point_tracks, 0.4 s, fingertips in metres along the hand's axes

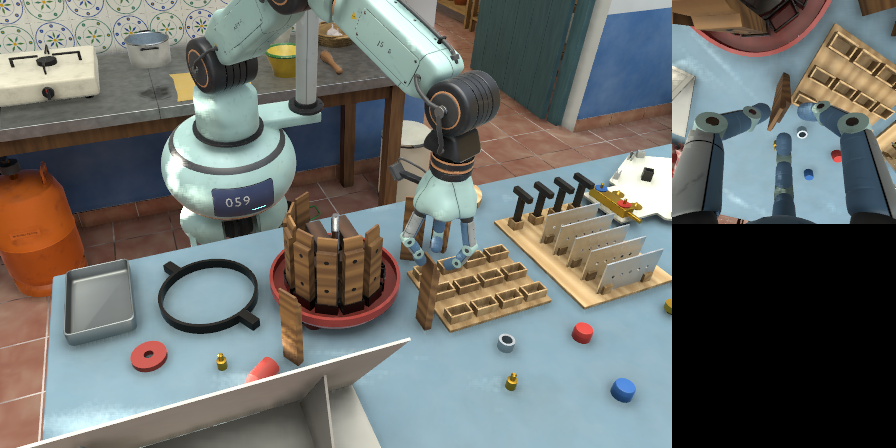R 157 48 841, -3 81 58, 95 -16 27, 33, tips 0 -25 147, 22 12 147, -21 12 146. Base. Camera 687, 1 -81 -59
0: (446.3, 188.4, 0.771)
1: (419.7, 256.4, 0.834)
2: (450.0, 250.5, 0.848)
3 thumb: (0.000, -0.025, 0.147)
4 index: (0.022, 0.012, 0.147)
5 middle: (-0.021, 0.012, 0.146)
base: (0.000, 0.000, 0.000)

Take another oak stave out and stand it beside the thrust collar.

0: (415.0, 150.7, 0.747)
1: (387.9, 217.2, 0.822)
2: (422.7, 222.3, 0.815)
